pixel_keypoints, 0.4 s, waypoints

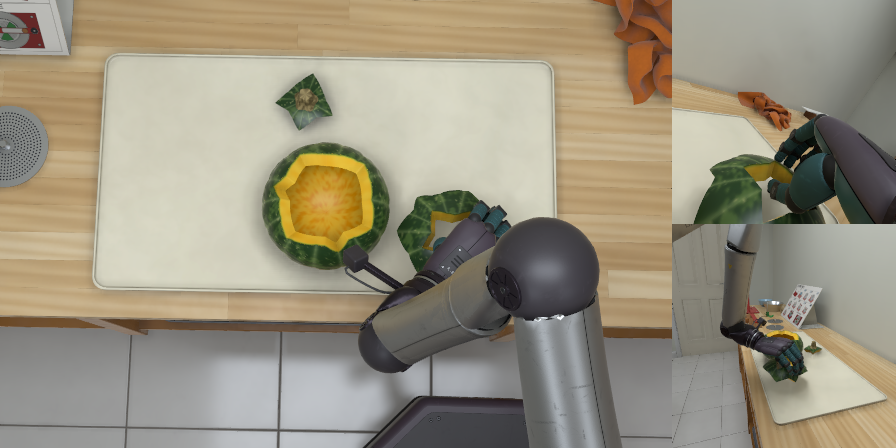R 187 -7 1370, 28 -34 90, 65 -62 -44, 21, tips 15 24 124, 21 60 125, 4 61 126, -13 57 121, -28 57 109. Base. Camera 1425, 0 -17 -99

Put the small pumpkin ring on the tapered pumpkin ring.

R630525460620480461628454467t501513497i500496499m500495498r500500500 B500500500
